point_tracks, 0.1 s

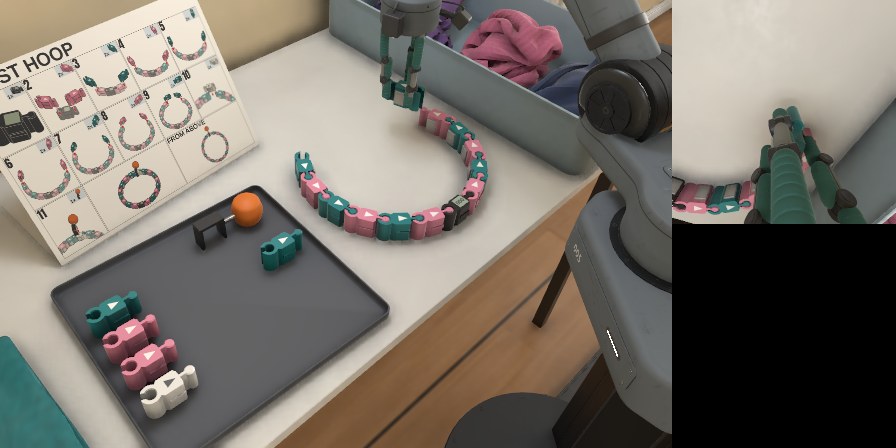R 121 -249 1152, -2 69 72, -46 -65 61, 37. Base. Camera 766, 3 -68 -73
0: (406.7, 31.3, 1.065)
1: (407.9, 98.2, 1.134)
2: (391.9, 82.3, 1.169)
base: (0.000, 0.000, 0.000)

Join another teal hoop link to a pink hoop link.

0: (416.2, 29.6, 1.093)
1: (416.2, 92.4, 1.168)
2: (400.7, 81.0, 1.193)
base: (0.000, 0.000, 0.001)
